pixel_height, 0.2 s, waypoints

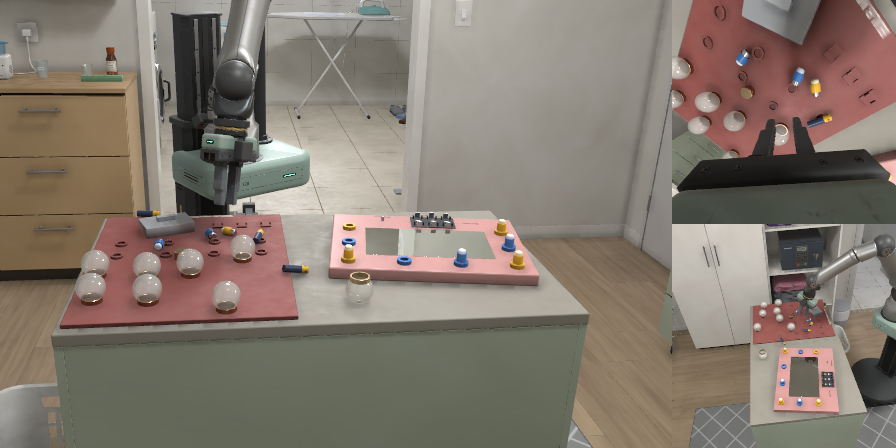R -200 457 1334, -7 97 -24, 54 24 81, 24. Base. Camera 563, 1 35 94, 100 -3 0

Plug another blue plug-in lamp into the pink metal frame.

R210196096498541465500 B500500500
